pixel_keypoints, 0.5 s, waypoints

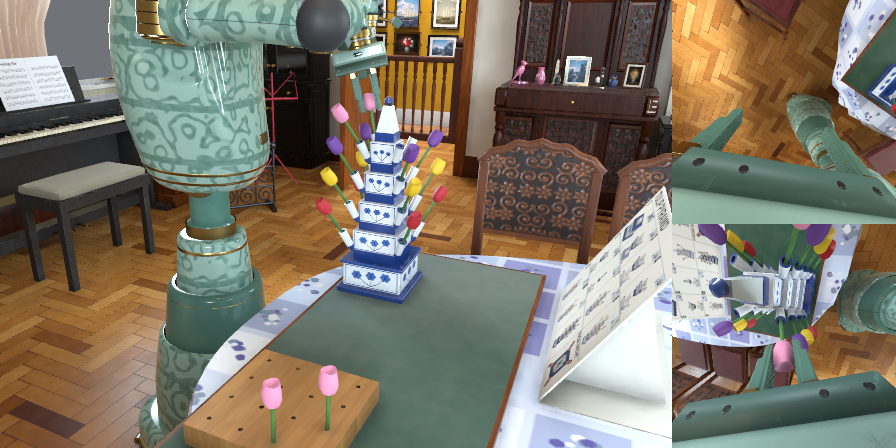R 73 -254 1210, 23 95 21, -96 19 18, 24. L 80 -423 1578, -1 94 34, -14 34 -93, 110. Base. Camera 568, 1 -94 -34

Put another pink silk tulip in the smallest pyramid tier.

R520231502545311500519321503 L529205500 B500500500
